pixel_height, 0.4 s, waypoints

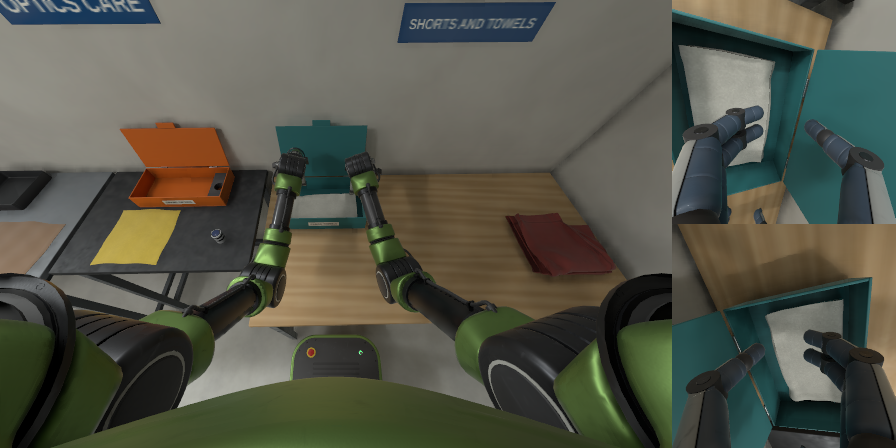R 78 689 615, 0 98 19, -11 19 -98, 42, tips 0 -30 146, 12 30 146, -12 29 146. L -141 665 647, -1 93 37, -10 -37 92, 45, tips 0 32 145, 12 -30 146, -12 -30 147. Base. Head 0 58. Camera 853, 0 85 53, 100 0 0

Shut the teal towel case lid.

R382199188497509501501t500499500i500500500m500499500 L315134325549507506504t500503500i500497500m500497500 B500500500
